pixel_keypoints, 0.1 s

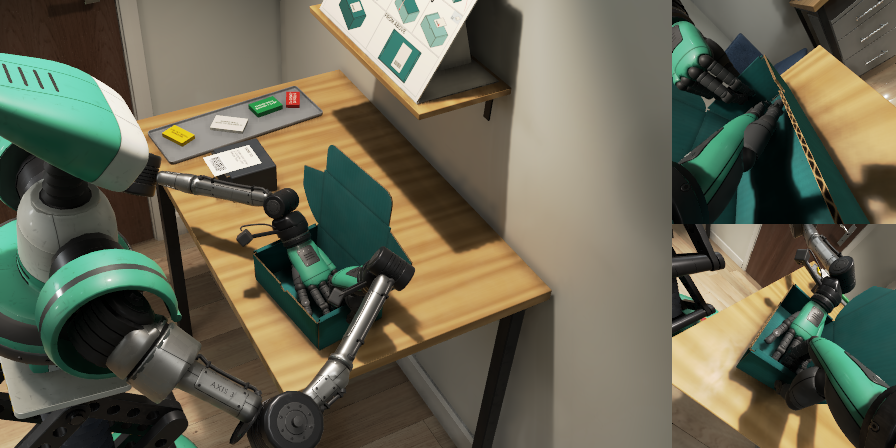R 22 175 1614, 1 76 65, -57 -53 63, 4, tips 16 38 122, 23 57 123, 6 57 122, -10 43 56, -22 42 51. L -52 168 1734, 4 79 62, -58 -48 65, 31, tips 55 -104 74, 27 -144 95, 5 -155 99, -18 -145 97, -40 -122 85. Base. Camera 1255, 2 -75 -66

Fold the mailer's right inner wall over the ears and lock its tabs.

R511568501515643500506629502t500499500i500501500m500501500r500500500l500500500 L472559499468614500480633503t501500500i500500501m497501502r500500500l500500500 B500500500
